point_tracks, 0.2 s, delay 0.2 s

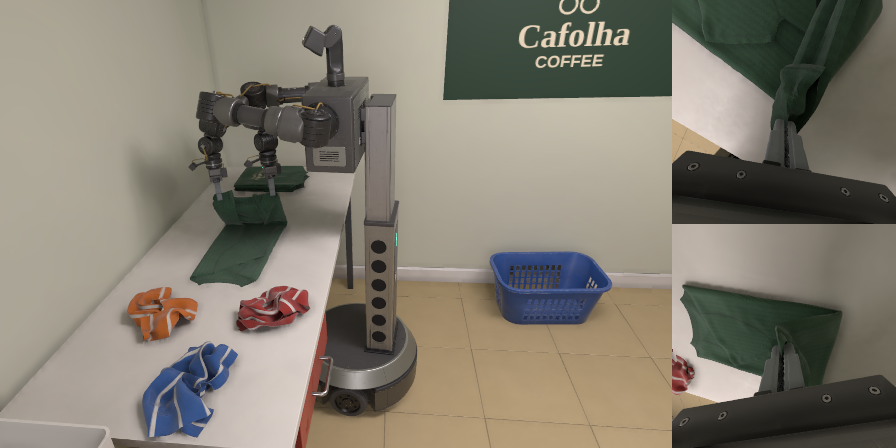R -467 -108 1863, 10 96 27, -24 -24 94, 4. L -259 -129 1884, 6 92 38, -26 -36 90, 2. Base. Camera 1723, -4 -89 -46
0: (213.4, 166.4, 1.830)
1: (218.6, 196.6, 1.851)
2: (218.5, 195.5, 1.874)
10: (267.7, 162.4, 1.838)
11: (270.9, 190.3, 1.894)
12: (271.6, 192.0, 1.874)
base: (0.000, 0.000, 0.000)

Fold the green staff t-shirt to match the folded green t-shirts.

0: (213.5, 166.4, 1.831)
1: (218.6, 196.5, 1.854)
2: (218.5, 195.5, 1.873)
10: (267.7, 162.4, 1.838)
11: (270.9, 190.4, 1.893)
12: (271.6, 191.9, 1.875)
base: (-0.006, 0.000, 0.111)
